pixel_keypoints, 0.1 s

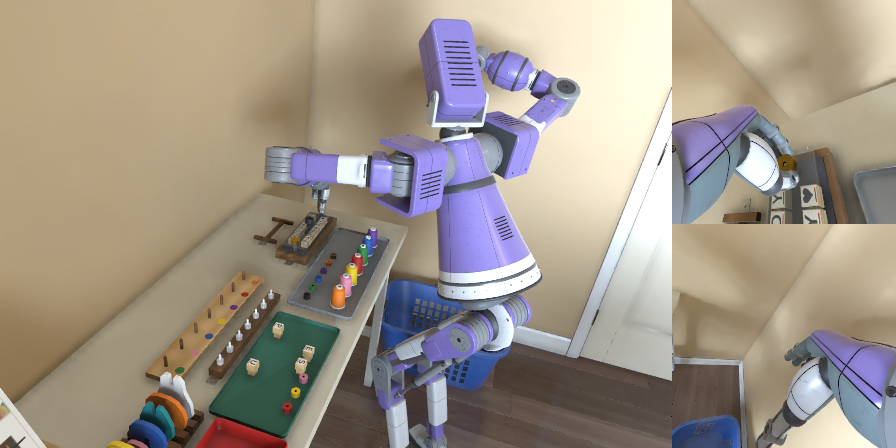R 380 -417 1846, -8 87 49, -59 -43 68, 96, tips 15 -12 123, 21 106 124, 4 106 125, -13 107 122. L -51 -56 1797, -9 87 48, 1 48 -88, 20, tips 17 -30 124, 24 -64 125, 6 -65 125, -10 -40 61. Base. Camera 893, 8 -87 -48

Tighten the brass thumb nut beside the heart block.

R610276500 L487428500484477504486473496t499483495i499509498m500509497r500500498 B500500500
